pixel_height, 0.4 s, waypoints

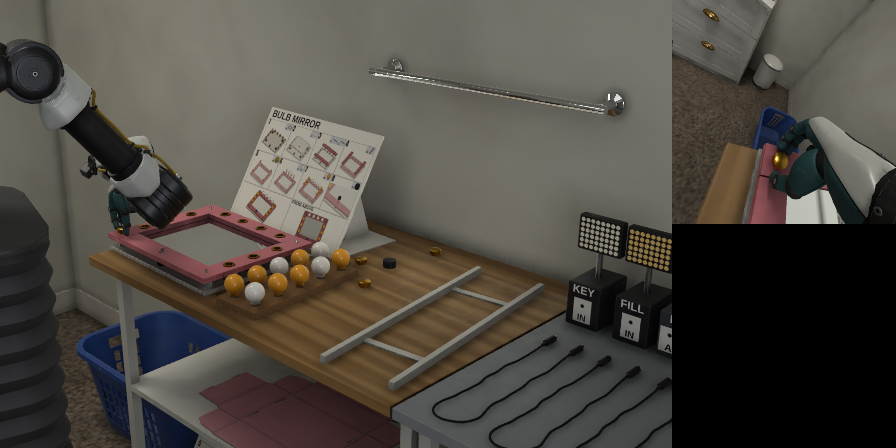R -500 720 2011, 0 100 0, -46 0 89, 34, tips 15 22 124, 24 72 125, 6 71 126, -10 40 66, -22 39 60. Base. Camera 779, 0 34 94, 100 1 0

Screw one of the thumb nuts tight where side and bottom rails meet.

R121226057500500500491t500505500i500496500m500494500r500500500l500500500 B500500500
